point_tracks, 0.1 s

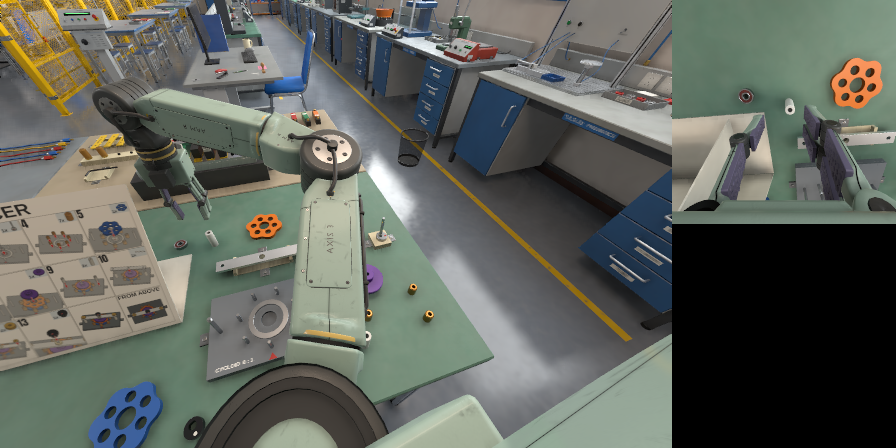R -352 -32 580, 0 70 71, 98 -15 14, 50. Base. Camera 521, 0 -69 -72
0: (166.1, 166.9, 0.495)
1: (175.8, 211.8, 0.575)
2: (206.1, 207.7, 0.585)
base: (0.000, 0.000, 0.000)

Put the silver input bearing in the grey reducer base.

0: (145.5, 176.6, 0.504)
1: (157.3, 221.4, 0.579)
2: (188.3, 212.6, 0.601)
